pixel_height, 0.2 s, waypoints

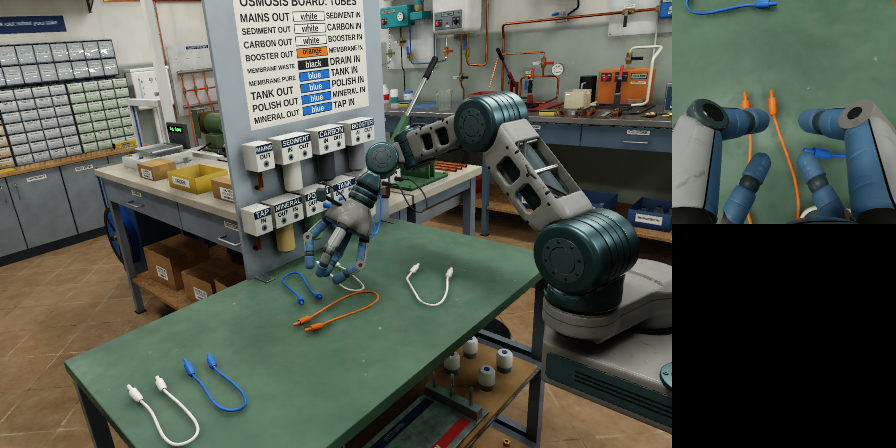R -61 441 941, -53 78 -32, 11 44 89, 45, tips 0 -32 157, 32 0 157, 0 32 158, -32 0 157. Base. Camera 538, -3 34 94, 100 8 0

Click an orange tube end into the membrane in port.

R323278079497487501501t500500500i501500500m500500500r499500500 B500500500
